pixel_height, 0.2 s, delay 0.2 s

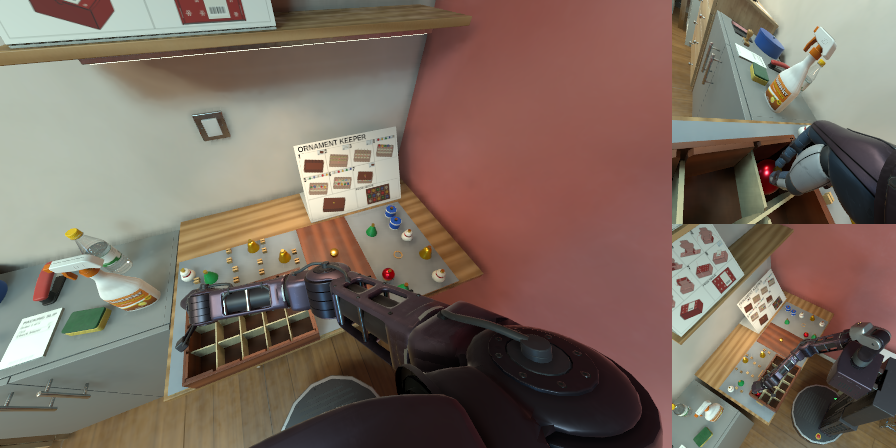R -366 632 207, -5 100 3, -87 -6 50, 0, tips 13 30 105, 14 48 106, 5 36 58, -8 34 51, -18 34 46. Base. Head -20 50. Camera 704, 0 77 64, 100 0 0

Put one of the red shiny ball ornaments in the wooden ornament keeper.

R202312071500500500509t499493499i499507499m500500501r500500501l500500501 B500500500
